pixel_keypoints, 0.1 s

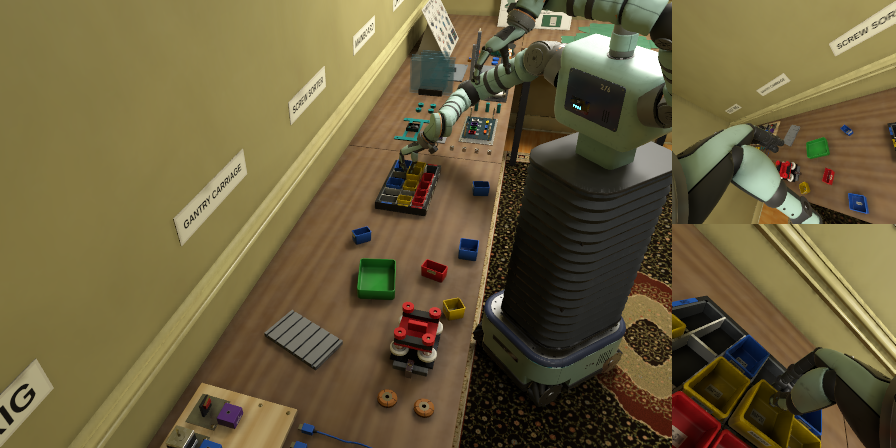R 249 -185 1796, 4 82 57, -92 -20 35, 0, tips 12 34 105, 19 44 106, 5 46 105. L 376 -359 1255, 5 81 59, 89 -30 33, 81, tips 13 10 103, 18 -89 104, 3 -90 105. Base. Camera 985, -4 -80 -59

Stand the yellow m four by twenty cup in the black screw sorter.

R572372501t502511496i499494498m500495498 L661200500 B500500500
